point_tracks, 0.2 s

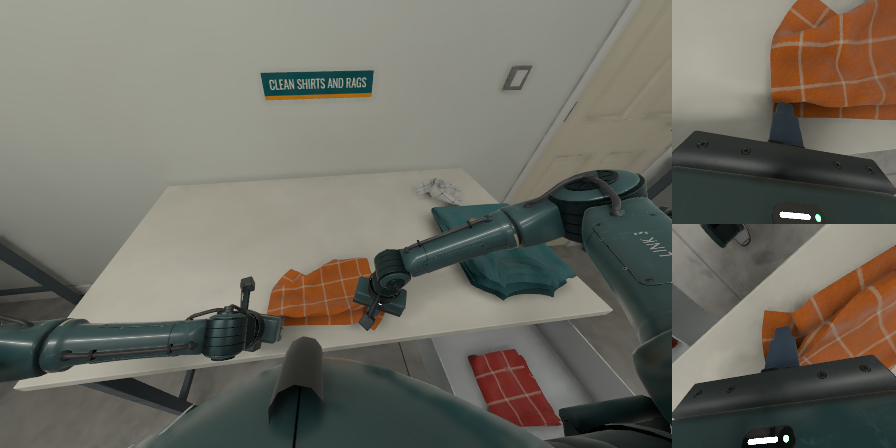R 92 232 583, -8 70 71, -95 -26 16, 0. L -164 245 565, 8 31 95, 99 9 -11, 0. Base. Head -7 43. Camera 1381, 0 -73 -68
0: (380.7, 289.9, 0.497)
1: (374.3, 313.6, 0.581)
2: (366.8, 311.1, 0.584)
10: (248.8, 326.4, 0.451)
11: (273.7, 320.9, 0.564)
12: (266.1, 319.8, 0.566)
base: (0.000, 0.000, 0.000)
head: (-0.120, 0.749)

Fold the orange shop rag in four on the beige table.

0: (381.0, 292.2, 0.495)
1: (374.8, 315.6, 0.579)
2: (367.2, 313.5, 0.582)
10: (248.8, 327.5, 0.450)
11: (273.0, 324.0, 0.561)
12: (265.3, 322.9, 0.563)
head: (-0.122, 0.750)
